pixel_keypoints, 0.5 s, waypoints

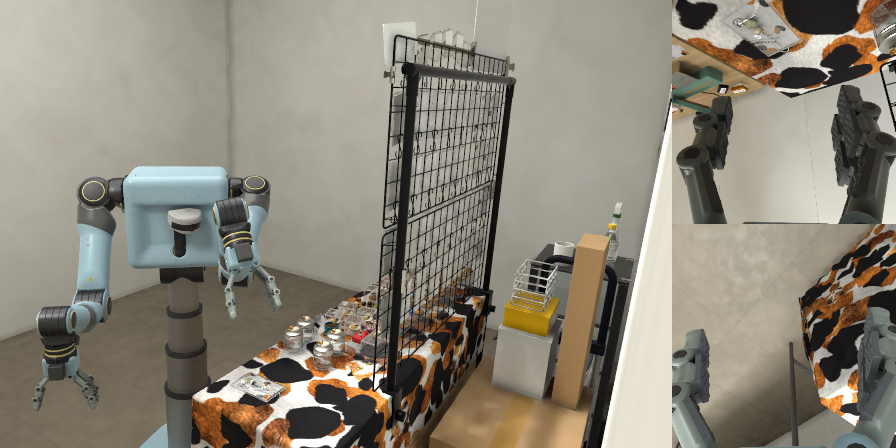R -654 444 1229, -4 96 28, 98 -2 22, 104. L -170 184 1068, 29 90 -31, 92 -17 36, 76. Camera 1617, 4 -96 -26

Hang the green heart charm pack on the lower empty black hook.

R227705500 L391611473428681503389703475
